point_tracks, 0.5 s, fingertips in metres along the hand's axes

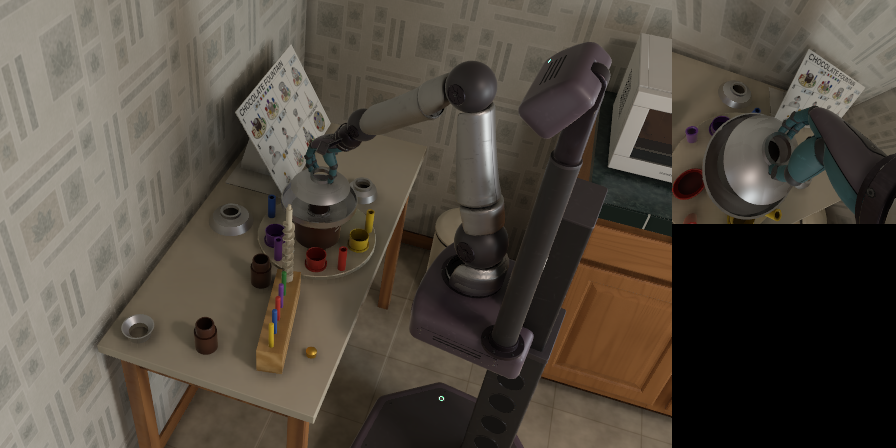R -37 -133 1887, -7 73 68, -68 -53 51, 49, tips 15 14 124, 24 78 125, 6 78 125, -10 43 56, -22 42 51. Base. Camera 1398, 7 -74 -67
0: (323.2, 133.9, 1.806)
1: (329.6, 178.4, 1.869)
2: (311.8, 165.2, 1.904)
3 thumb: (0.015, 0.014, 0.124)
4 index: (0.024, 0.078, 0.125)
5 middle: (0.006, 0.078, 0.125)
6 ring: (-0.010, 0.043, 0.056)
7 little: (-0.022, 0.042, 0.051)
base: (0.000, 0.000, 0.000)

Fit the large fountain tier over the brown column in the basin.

0: (321.9, 145.7, 1.830)
1: (326.4, 187.8, 1.897)
2: (312.6, 177.4, 1.925)
3 thumb: (0.017, 0.043, 0.118)
4 index: (0.022, 0.062, 0.122)
5 middle: (0.006, 0.063, 0.121)
